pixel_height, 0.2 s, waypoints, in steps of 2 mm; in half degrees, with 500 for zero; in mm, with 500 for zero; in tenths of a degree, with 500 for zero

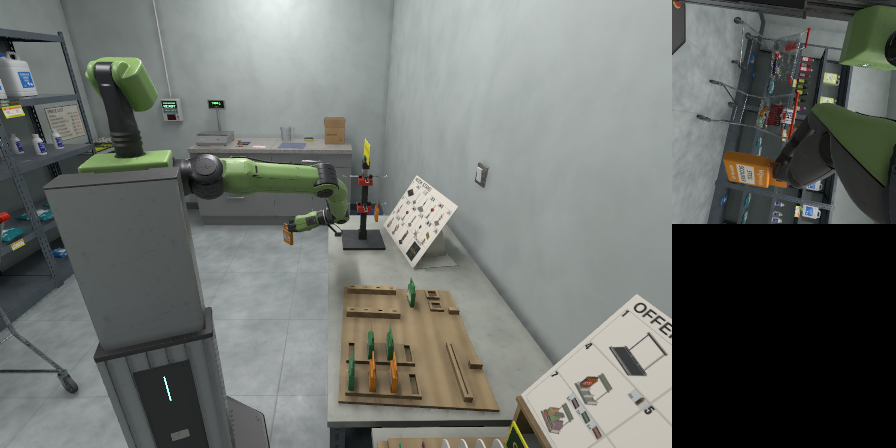R -178 600 1259, -67 45 59, -70 -12 -70, 0, tips 16 40 124, 17 53 126, 6 44 65, -10 43 57. Base. Camera 1579, 0 42 91, 100 -1 0

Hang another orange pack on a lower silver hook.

R291232479500499501500t502508497i500492498m500500500r500500500 B500500500
